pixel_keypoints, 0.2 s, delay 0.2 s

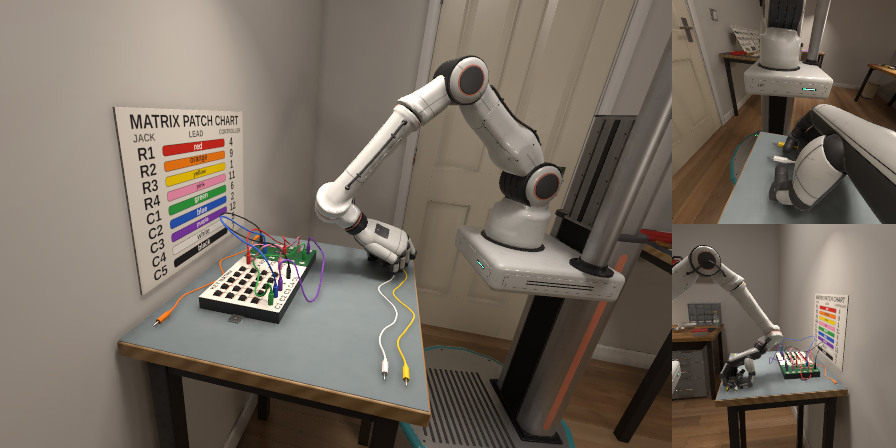R 165 117 928, 16 67 73, 95 10 -30, 12, tips 24 41 155, 25 88 156, 9 61 105, -14 57 94, -30 55 85. Base. Camera 413, 9 -94 -34

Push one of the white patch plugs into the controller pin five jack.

R552519501549556499556558502t500504500i500499500m500501500r500500500l500500500 B500500500
